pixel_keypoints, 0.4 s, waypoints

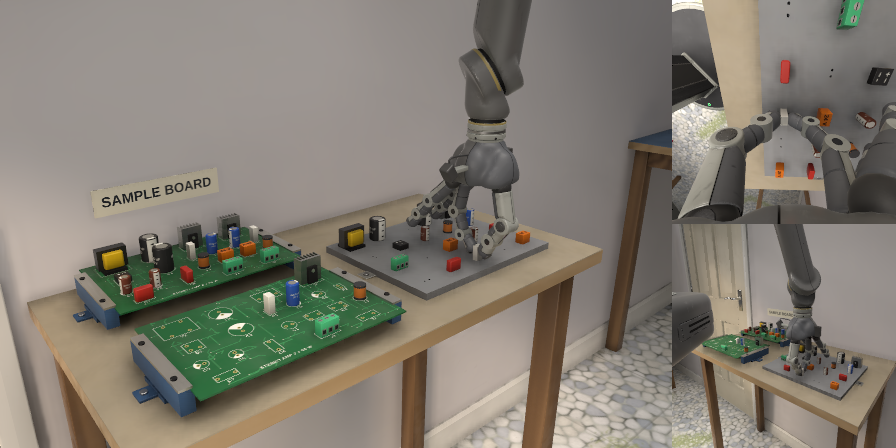R 239 30 993, 2 94 34, -62 -26 74, 6, tips 0 -15 177, 30 124 157, 0 14 179, -30 125 157. Base. Camera 404, -2 -94 -34

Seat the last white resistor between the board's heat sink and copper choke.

R645417498646522500636518496t500509495i500488510m500485493r500488510 B500500500
